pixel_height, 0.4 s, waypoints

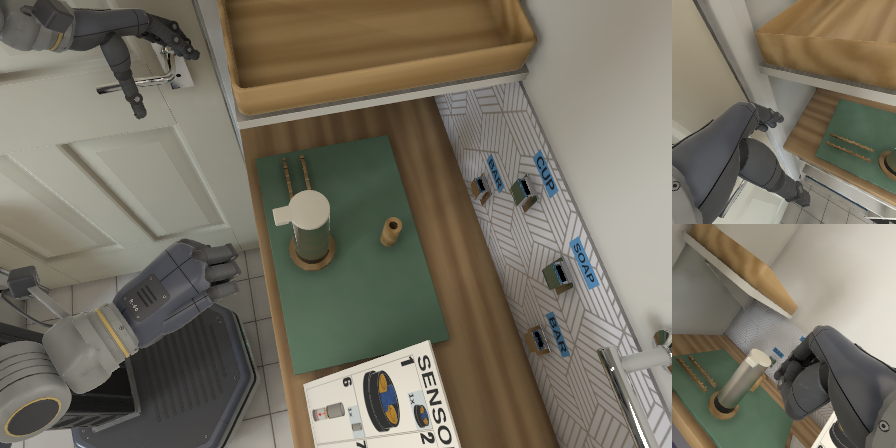R -124 553 171, 48 78 41, 59 -63 51, 0, tips 21 44 80, 18 46 124, 6 44 74, -10 40 66, -22 39 60. L -229 543 433, 38 90 -22, -49 -1 -87, 96, tips 15 12 123, 21 -106 124, 4 -106 125, -13 -107 122, -28 -104 102. Base. Camera 786, 2 93 37, 100 -2 0

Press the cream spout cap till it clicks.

R212268234508497491500t500501500i500502500m500500500r500500500l500500500 L164079242500500500500 B500500500
